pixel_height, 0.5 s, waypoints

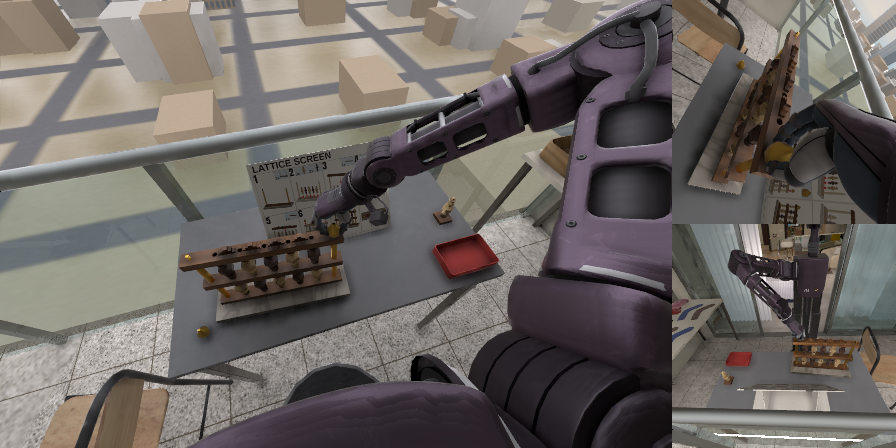R -6 443 302, 8 100 0, -99 8 10, 19, tips 14 23 104, 20 54 105, 6 56 104, -8 35 47, -18 35 43. Base. Head -15 54. Camera 722, 0 81 58, 100 0 0

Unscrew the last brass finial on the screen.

R333228279500395500485t500525491i498492497m499490496r499500500l501499500 B500500500
